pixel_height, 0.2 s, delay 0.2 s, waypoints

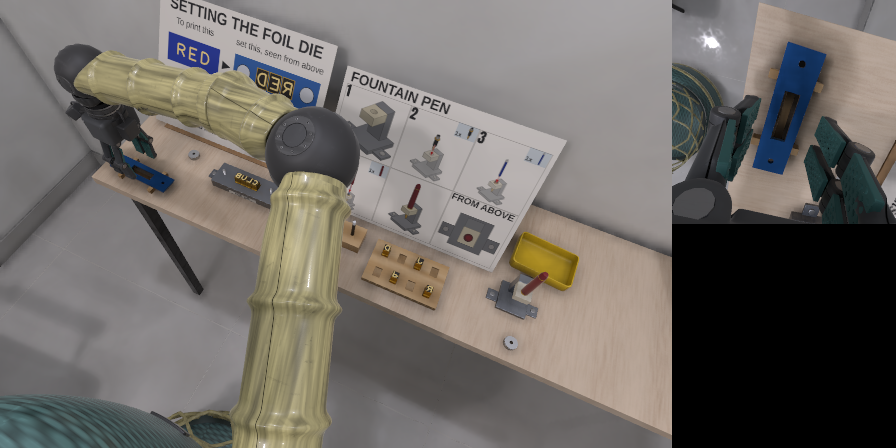R -404 734 586, 0 100 -1, 46 0 89, 54. Base. Camera 801, 4 86 51, 100 -5 0

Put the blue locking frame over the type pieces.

R137166037 B500500500
